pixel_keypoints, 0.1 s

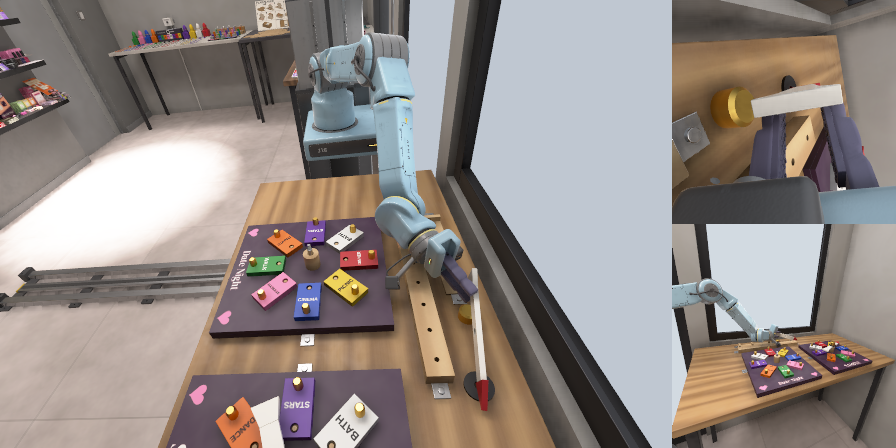R 216 116 523, 46 71 -54, -16 -53 -83, 22. Base. Camera 471, -10 -78 -62

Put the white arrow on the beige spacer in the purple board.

R583516515624598512628588528
